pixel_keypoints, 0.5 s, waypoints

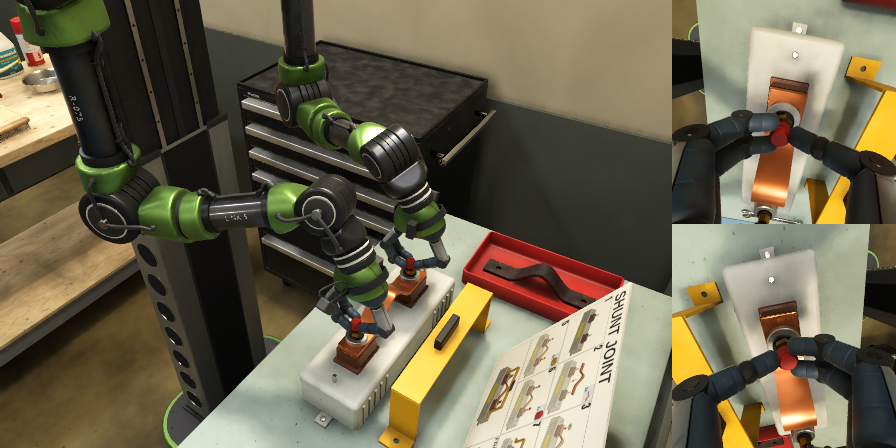R 35 172 878, -3 75 66, -75 -45 48, 7, tips 0 -12 128, 12 11 130, -12 12 130. L 141 79 991, -3 76 65, 86 36 -37, 7, tips 0 12 128, 12 -13 130, -12 -13 130. Base. Camera 1683, -2 -78 -62

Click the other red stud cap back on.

R524588511524666512515656509t500506497i500493496m500493496 L582498509579573509568568506t500493497i500507496m500507496 B500500500
